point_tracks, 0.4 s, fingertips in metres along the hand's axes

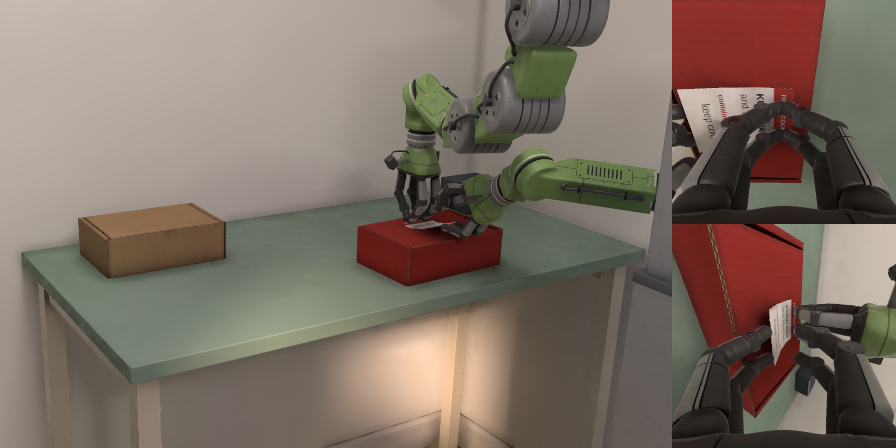R 230 -17 1823, -51 29 81, -28 -95 16, 25, tips 18 -21 146, 18 21 146, -18 20 146, -18 -21 146. L 168 -19 1908, -4 95 30, -58 -27 77, 0, tips 19 5 146, 18 -5 146, -18 -6 146, -18 4 146. Base. Camera 634, 3 -95 -30
0: (487.5, 196.2, 1.726)
1: (452.3, 225.2, 1.820)
2: (445.7, 204.0, 1.827)
3 thumb: (0.018, -0.021, 0.146)
4 index: (0.018, 0.021, 0.146)
5 middle: (-0.018, 0.020, 0.146)
6 ring: (-0.018, -0.021, 0.146)
10: (418.7, 158.5, 1.872)
11: (411.6, 212.6, 1.916)
12: (417.7, 215.1, 1.900)
13 thumb: (0.019, 0.005, 0.146)
14 index: (0.018, -0.005, 0.146)
15 middle: (-0.018, -0.006, 0.146)
16 ring: (-0.018, 0.004, 0.146)
base: (0.000, 0.000, 0.000)

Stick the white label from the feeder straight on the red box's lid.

0: (496.3, 194.7, 1.716)
1: (461.2, 225.5, 1.809)
2: (454.1, 204.4, 1.817)
10: (418.1, 162.4, 1.873)
11: (411.4, 216.5, 1.917)
12: (417.5, 218.9, 1.901)
13 thumb: (0.019, -0.012, 0.137)
14 index: (0.018, 0.020, 0.132)
15 middle: (-0.018, 0.018, 0.133)
16 ring: (-0.018, -0.019, 0.132)
